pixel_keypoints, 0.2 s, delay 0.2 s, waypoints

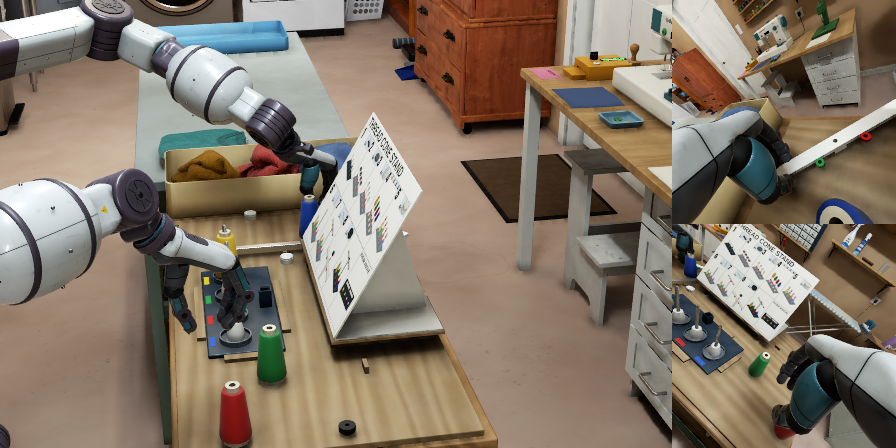R -197 144 1603, 2 91 41, 93 -16 32, 35, tips 21 30 153, 34 85 155, 9 86 155. L -37 -41 2346, 5 92 40, -62 34 -71, 16, tips 21 -40 153, 34 -76 154, 9 -76 154. Base. Camera 971, -2 -91 -41

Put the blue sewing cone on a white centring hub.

R366532501355642501388633500t500500500i500500500 L479395501479472503486469498t502471489i498515495m499514494 B500500500
